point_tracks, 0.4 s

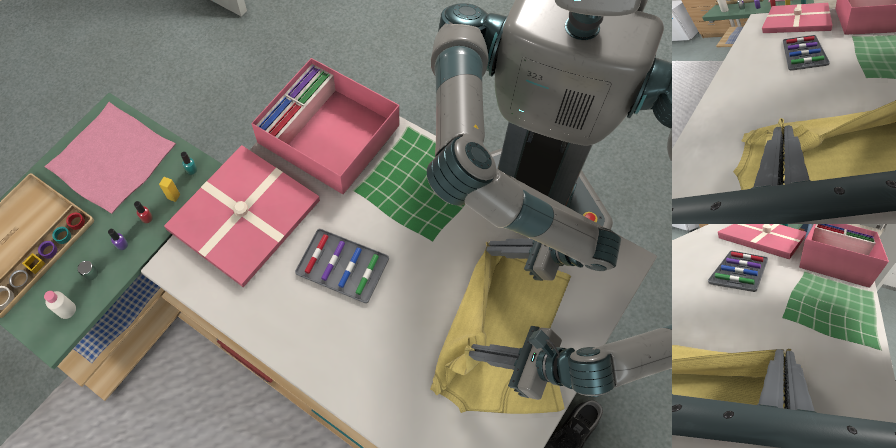R 357 55 1587, -62 2 78, 43 -83 36, 3. L 292 265 1450, -62 1 79, 43 -83 36, 3. Base. Camera 1527, -8 -45 -89
0: (539.0, 247.8, 1.493)
1: (492.0, 251.8, 1.583)
2: (495.6, 243.1, 1.591)
10: (525.3, 359.8, 1.356)
11: (478.9, 346.6, 1.454)
12: (474.8, 356.8, 1.446)
base: (0.000, 0.000, 0.000)

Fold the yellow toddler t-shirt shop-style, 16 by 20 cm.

0: (525.8, 235.3, 1.474)
1: (485.1, 245.2, 1.573)
2: (488.6, 236.9, 1.581)
10: (501.3, 340.2, 1.327)
11: (462.0, 334.0, 1.435)
12: (458.0, 343.8, 1.426)
